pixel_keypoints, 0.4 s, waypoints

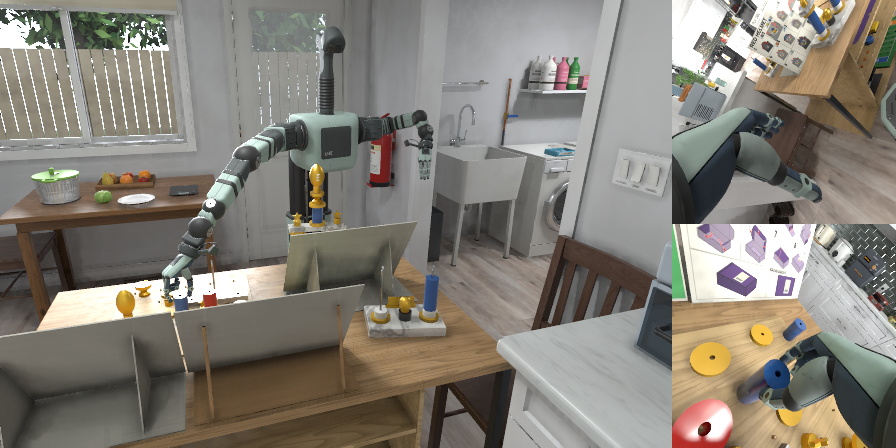R -446 205 1238, 11 97 19, -78 20 -59, 26, tips 13 13 104, 13 66 105, 5 36 62, -8 34 55. L 386 -222 1950, 1 94 34, 12 -34 93, 81, tips 13 10 103, 18 -89 104, 3 -90 105, -11 -90 102. Base. Camera 1507, 1 -94 -34

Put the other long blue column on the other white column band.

R336547501350604498338609503t500506500i500491500m500500499r500500500 L586385500583421500585429500 B500500500
